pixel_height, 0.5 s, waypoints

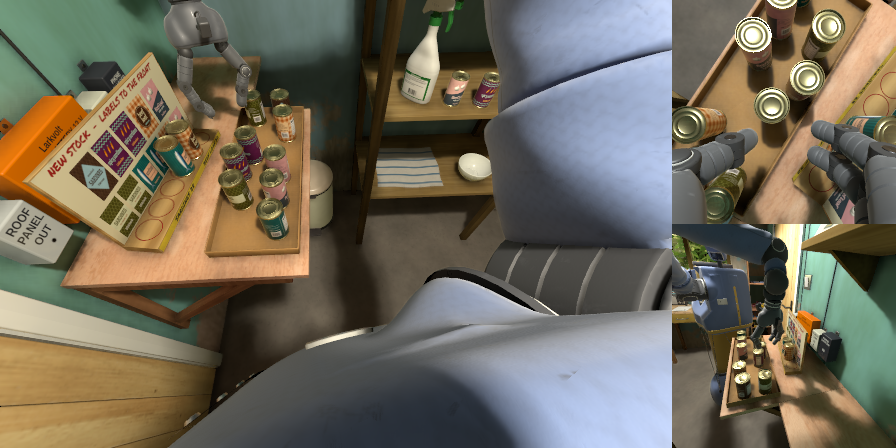R -260 350 557, 10 96 -25, -85 -5 -52, 55, tips 0 -40 176, 15 38 178, -15 37 178. Base. Camera 500, 0 84 54, 100 0 0

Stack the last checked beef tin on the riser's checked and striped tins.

R240100147506405507501t500500500i500500500m500500500 B500500501
